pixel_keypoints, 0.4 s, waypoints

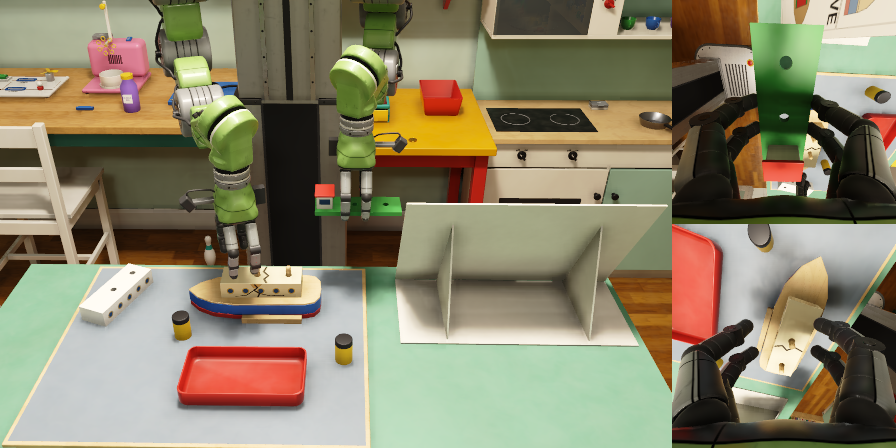R -173 58 1191, -1 86 51, -33 -49 81, 66, tips 18 -41 146, 18 41 146, -18 41 146, -18 -40 146. L 35 -37 1250, -1 85 52, 0 52 -85, 52, tips 19 34 146, 18 -34 146, -18 -34 146, -18 34 147. Base. Camera 1585, 0 -85 -52

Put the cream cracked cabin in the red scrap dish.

R420467526422574523427532528t500500500i500500500m500501500r500500500 L524384504523482510522459500t500486497i500521495m500521495r500480495 B500500500
